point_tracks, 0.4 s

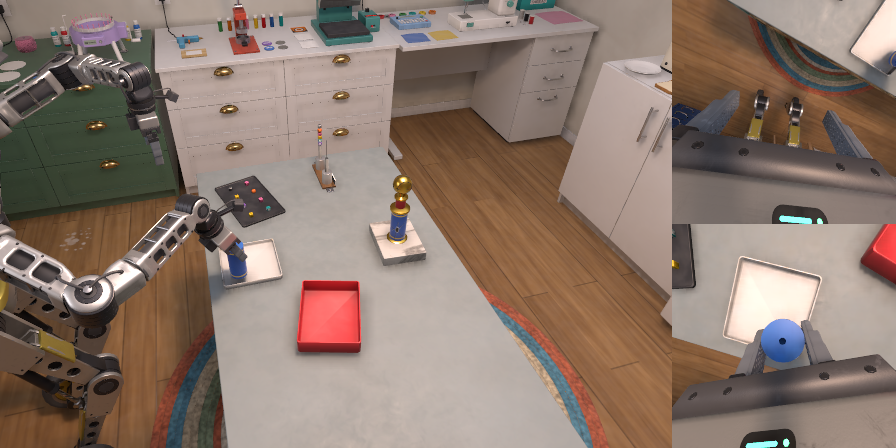R -260 71 1301, 32 51 80, 68 47 -57, 44. L -497 -202 1362, 0 77 64, 47 56 -68, 110. Base. Camera 1787, 0 -77 -64
0: (211.6, 227.2, 1.205)
1: (228.4, 244.3, 1.319)
2: (242.4, 256.5, 1.283)
10: (142.4, 108.8, 1.286)
11: (158.6, 160.5, 1.318)
12: (148.0, 138.5, 1.407)
base: (0.000, 0.000, 0.000)

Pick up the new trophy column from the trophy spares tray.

0: (210.0, 219.2, 1.189)
1: (228.1, 238.1, 1.300)
2: (240.1, 248.4, 1.270)
